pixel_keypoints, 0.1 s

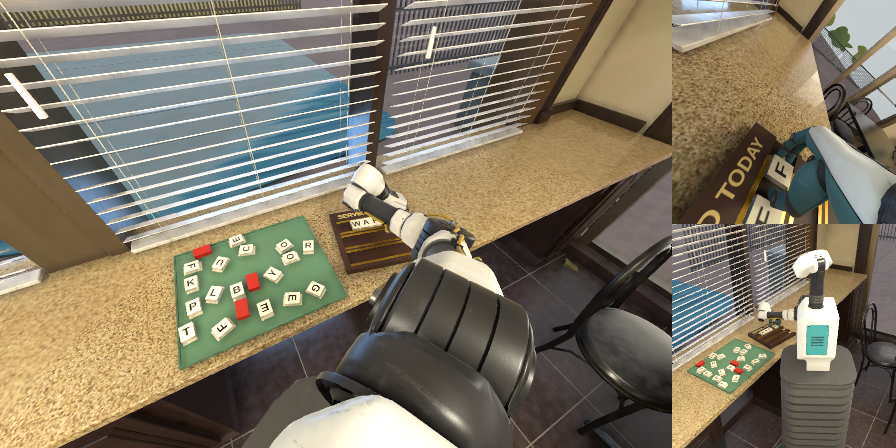R 191 -25 911, 1 69 72, 97 -19 16, 43, tips 15 18 124, 23 75 125, 6 76 125, -10 40 66, -21 39 59. Base. Head -56 46. Camera 676, 0 -69 -72

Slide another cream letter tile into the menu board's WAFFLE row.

R553449496538492496558486498t500500500r500500499l500500500 B500500500 E501500
